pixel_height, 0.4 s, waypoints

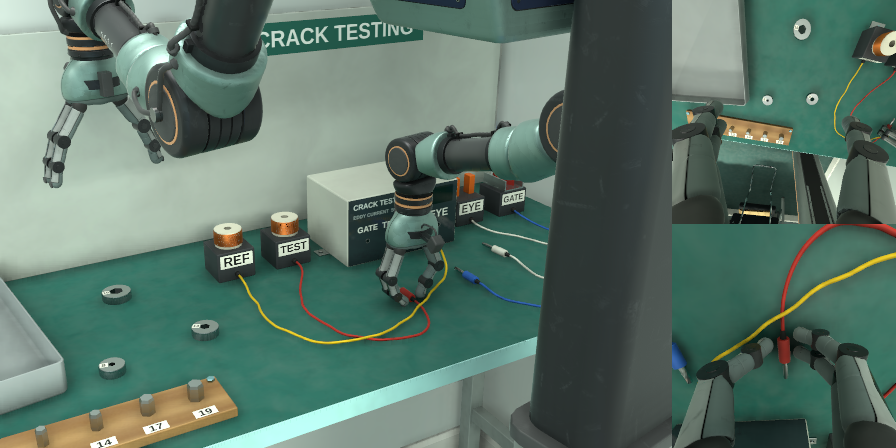R 119 601 1154, 0 100 1, -88 0 -47, 22, tips 0 -21 145, 12 18 146, -12 18 146. L -319 336 1031, 0 100 0, 79 0 61, 126, tips 0 75 145, 12 -74 147, -12 -74 147. Base. Camera 616, 0 38 92, 100 0 0

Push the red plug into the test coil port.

R410300001499500500478t500516495i500489497m500489497 L105163279500500500500 B500500500
